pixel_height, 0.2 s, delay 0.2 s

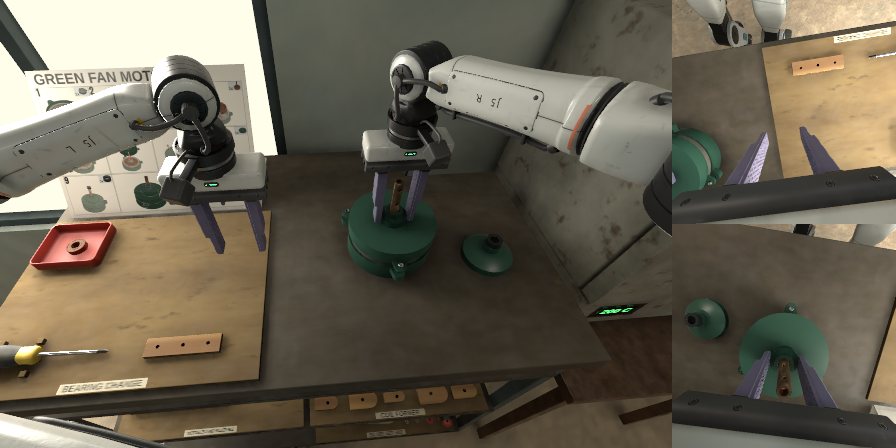R 107 434 407, 0 100 0, -100 0 -8, 49. L -160 422 327, 0 100 0, -100 0 -8, 58. Base. Head 12 49. Camera 534, 0 75 66, 100 0 0

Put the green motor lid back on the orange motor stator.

R392212099500500500473 L240242112 B500500500
